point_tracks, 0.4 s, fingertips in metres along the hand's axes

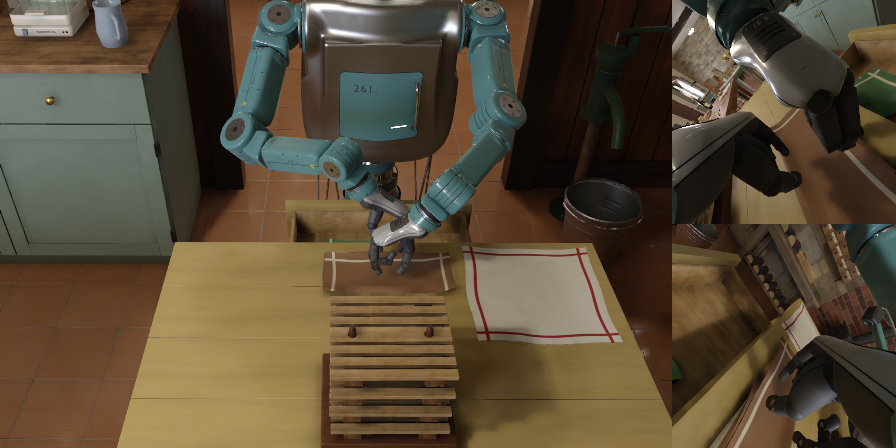R 114 48 1448, 0 92 38, 100 0 0, 16, tips 15 25 124, 15 68 125, 6 44 74. L 108 91 1391, -1 83 56, 100 0 1, 16, tips 15 -25 124, 15 -69 125, 6 -43 74. Base. Camera 1779, 0 -78 -62
0: (391.0, 191.8, 1.402)
1: (380.5, 245.6, 1.448)
2: (397.5, 245.7, 1.448)
3 thumb: (0.015, 0.025, 0.124)
4 index: (0.015, 0.068, 0.125)
5 middle: (0.006, 0.044, 0.074)
10: (391.5, 218.5, 1.324)
11: (397.2, 268.1, 1.391)
12: (379.5, 268.0, 1.391)
13 thumb: (0.015, -0.025, 0.124)
14 index: (0.015, -0.069, 0.125)
15 middle: (0.006, -0.043, 0.074)
base: (0.000, 0.000, 0.000)

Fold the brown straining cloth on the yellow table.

0: (390.5, 198.0, 1.407)
1: (380.1, 251.4, 1.453)
2: (397.2, 251.5, 1.453)
4 index: (0.015, 0.069, 0.125)
10: (390.7, 224.6, 1.331)
11: (396.4, 273.6, 1.398)
12: (378.9, 273.5, 1.398)
13 thumb: (0.015, -0.024, 0.124)
